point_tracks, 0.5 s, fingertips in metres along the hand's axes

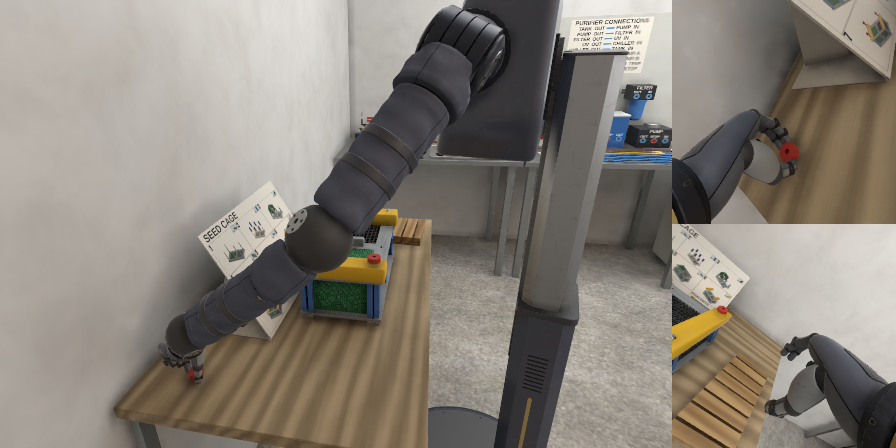R 248 -249 1409, -25 87 43, -95 -30 5, 75, tips 14 2 125, 24 91 126, 7 92 125, -9 40 66, -21 39 59. L -301 313 876, -2 88 47, 55 41 -73, 24, tips 15 -26 124, 24 -66 125, 6 -63 125, -9 -40 59, -20 -39 54. Base. Camera 647, -3 -92 -40
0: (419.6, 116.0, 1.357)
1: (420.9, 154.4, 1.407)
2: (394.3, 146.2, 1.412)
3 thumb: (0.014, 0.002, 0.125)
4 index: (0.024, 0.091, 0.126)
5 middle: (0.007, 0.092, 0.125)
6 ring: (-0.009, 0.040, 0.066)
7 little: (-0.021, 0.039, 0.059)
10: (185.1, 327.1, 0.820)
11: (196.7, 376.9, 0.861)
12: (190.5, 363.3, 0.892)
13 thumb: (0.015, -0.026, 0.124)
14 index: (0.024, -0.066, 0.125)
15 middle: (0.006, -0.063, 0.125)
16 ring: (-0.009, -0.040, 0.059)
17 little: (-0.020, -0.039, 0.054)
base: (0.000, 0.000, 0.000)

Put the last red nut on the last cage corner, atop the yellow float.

0: (419.7, 116.0, 1.357)
1: (421.0, 154.4, 1.407)
2: (394.3, 146.2, 1.412)
3 thumb: (0.015, 0.002, 0.125)
4 index: (0.024, 0.092, 0.126)
6 ring: (-0.009, 0.041, 0.066)
10: (175.7, 283.9, 0.780)
11: (187.1, 336.2, 0.826)
12: (183.1, 327.7, 0.847)
13 thumb: (0.016, -0.038, 0.121)
14 index: (0.023, -0.060, 0.124)
15 middle: (0.006, -0.057, 0.123)
16 ring: (-0.010, -0.042, 0.056)
17 little: (-0.021, -0.040, 0.052)
